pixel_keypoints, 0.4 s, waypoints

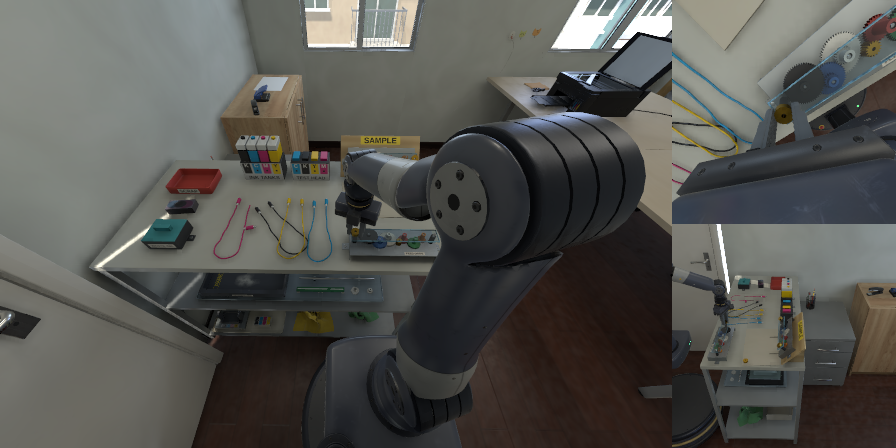R 57 22 653, 0 64 77, 93 29 -24, 24. Base. Head 0 50. Camera 594, 0 -64 -77

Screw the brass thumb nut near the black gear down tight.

R521466500516503509520517492 B500500500
